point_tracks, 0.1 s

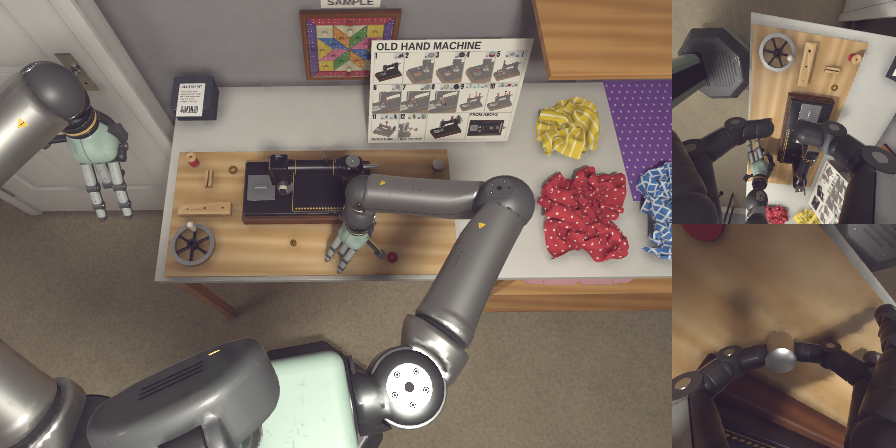R 52 52 1222, 0 34 94, -70 67 -24, 18, tips 0 -21 129, 23 83 143, 0 14 130, -23 82 143. L -404 -108 853, 0 35 94, -8 -93 35, 16, tips 0 17 129, 23 -103 129, 0 -16 130, -23 -102 129. Base. Camera 1199, -1 -34 -94
0: (356.3, 227.7, 1.109)
1: (359.1, 237.5, 1.227)
2: (349.4, 247.0, 1.217)
3: (0.000, -0.021, 0.129)
4: (0.023, 0.083, 0.143)
5: (0.000, 0.014, 0.130)
6: (-0.023, 0.082, 0.143)
10: (89.4, 132.0, 0.740)
11: (122.8, 157.9, 0.859)
12: (121.1, 174.5, 0.847)
13: (0.000, 0.017, 0.129)
14: (0.023, -0.103, 0.129)
15: (0.000, -0.016, 0.130)
16: (-0.023, -0.102, 0.129)
base: (0.000, 0.000, 0.000)

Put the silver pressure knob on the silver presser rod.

0: (355.3, 223.3, 1.082)
1: (356.3, 235.1, 1.198)
2: (350.8, 241.3, 1.192)
3: (0.000, -0.015, 0.126)
4: (0.023, 0.078, 0.144)
5: (0.000, 0.003, 0.125)
6: (-0.023, 0.080, 0.145)
10: (89.0, 132.3, 0.740)
11: (122.6, 157.9, 0.859)
12: (120.9, 174.9, 0.846)
13: (0.000, 0.018, 0.129)
14: (0.023, -0.102, 0.129)
15: (0.000, -0.017, 0.130)
base: (0.000, 0.000, 0.001)
